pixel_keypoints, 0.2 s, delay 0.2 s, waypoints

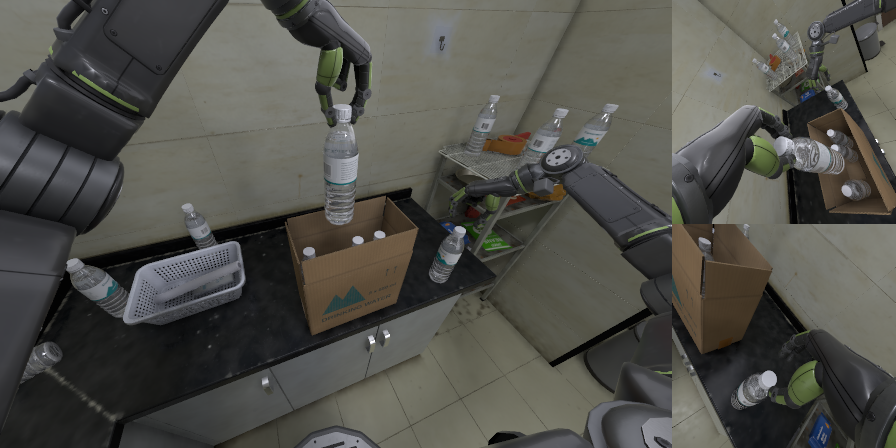R 363 -18 627, -13 77 63, -77 -48 42, 48, tips 15 15 124, 24 78 125, 6 78 125, -10 40 66, -21 40 59. L 9 -175 361, -3 65 76, -81 43 -40, 20, tips 15 -29 124, 24 -63 125, 7 -65 125, -10 -43 56, -22 -42 51. Base. Head -12 41. Camera 1444, 0 -76 -65

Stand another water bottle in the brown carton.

R644451530638514525612496532t500498499i500502500m500502500r500500500l500500500 L505279641496397617508390598t502479493i498509497m499513494r500500500l501501501 B500501500
